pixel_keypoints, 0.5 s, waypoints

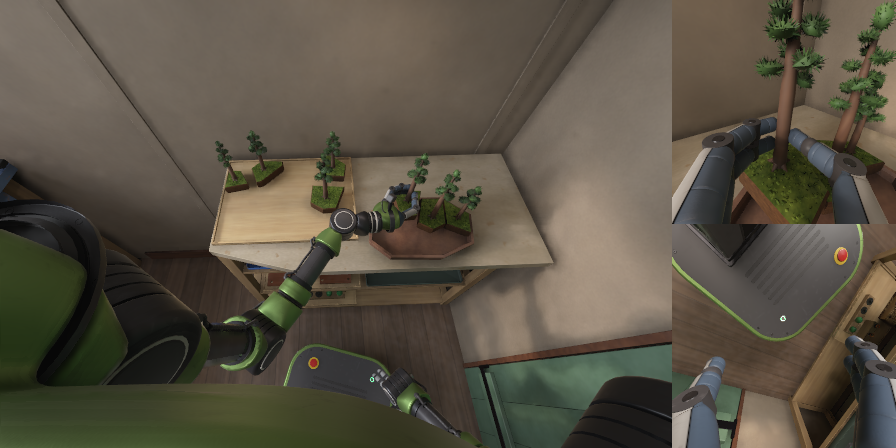R 188 585 931, -12 36 93, -57 -79 23, 126, tips 0 -75 146, 12 74 147, -12 74 147. L 219 -90 796, 67 -60 44, 74 58 -34, 10, tips 0 12 145, 12 -14 146, -12 -15 146. Camera 1626, 0 -51 -86

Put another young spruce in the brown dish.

R565764499566780500540721499i500500500m500500500 L553488500579455502573449498t500485493i500513495m500514494
